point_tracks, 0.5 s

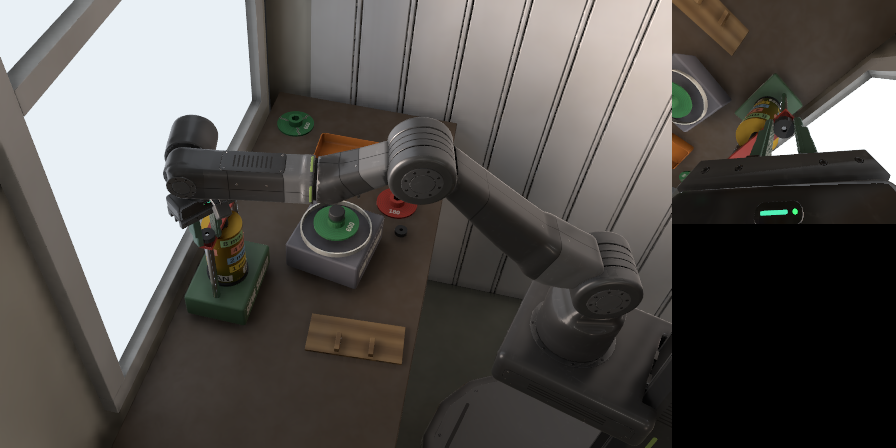R -238 19 1297, -3 66 75, -77 46 -44, 28. Camera 1250, 3 -66 -75
0: (198.7, 188.0, 1.207)
1: (217.2, 227.4, 1.307)
2: (195.1, 239.5, 1.287)

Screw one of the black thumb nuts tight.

0: (198.8, 187.9, 1.208)
1: (215.2, 236.0, 1.294)
2: (197.4, 230.6, 1.301)
